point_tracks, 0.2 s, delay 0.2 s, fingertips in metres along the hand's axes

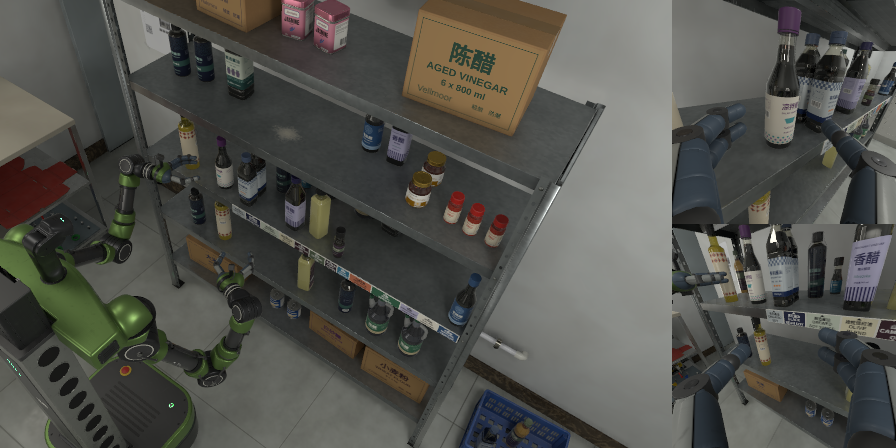R -347 114 1836, 3 -68 73, 100 8 4, 75, tips 0 -47 146, 12 45 147, -12 45 146. L -536 -208 1999, 96 -16 24, 28 73 -63, 83, tips 0 51 146, 12 -50 146, -12 -50 146. Base. Camera 2442, 8 -67 -74
0: (229.2, 282.1, 1.748)
1: (221.4, 254.7, 1.834)
2: (248.9, 256.8, 1.838)
3 thumb: (0.000, -0.047, 0.146)
4 index: (0.012, 0.045, 0.147)
5 middle: (-0.012, 0.045, 0.146)
10: (160.6, 172.2, 1.970)
11: (195.0, 177.2, 1.967)
12: (192.0, 159.1, 2.032)
13 thumb: (0.000, 0.051, 0.146)
14 index: (0.012, -0.050, 0.146)
15 middle: (-0.012, -0.050, 0.146)
base: (0.000, 0.000, 0.000)

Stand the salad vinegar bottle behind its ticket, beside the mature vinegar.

4 index: (0.012, 0.046, 0.147)
5 middle: (-0.012, 0.046, 0.146)
10: (164.4, 171.2, 1.975)
11: (198.6, 176.5, 1.971)
12: (195.9, 158.4, 2.036)
